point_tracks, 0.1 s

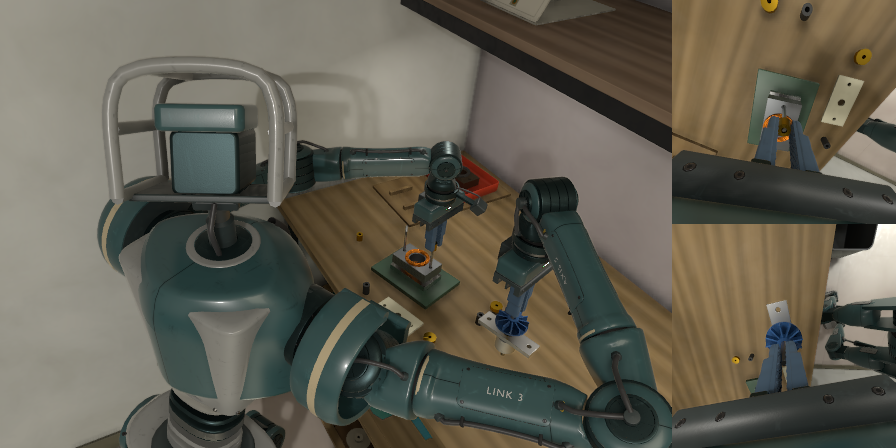R 289 131 901, -1 78 62, -75 41 -52, 7. L 214 40 1231, 0 79 62, -74 41 -53, 15. Base. Camera 930, 1 -78 -62
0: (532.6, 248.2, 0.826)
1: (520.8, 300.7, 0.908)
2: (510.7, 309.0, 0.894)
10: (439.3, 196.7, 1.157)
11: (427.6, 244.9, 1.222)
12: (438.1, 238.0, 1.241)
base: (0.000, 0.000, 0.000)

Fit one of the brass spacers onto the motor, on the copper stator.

0: (532.6, 247.7, 0.825)
1: (519.5, 301.4, 0.905)
2: (512.1, 307.5, 0.895)
10: (438.9, 197.1, 1.158)
11: (428.1, 244.7, 1.224)
12: (437.0, 238.9, 1.240)
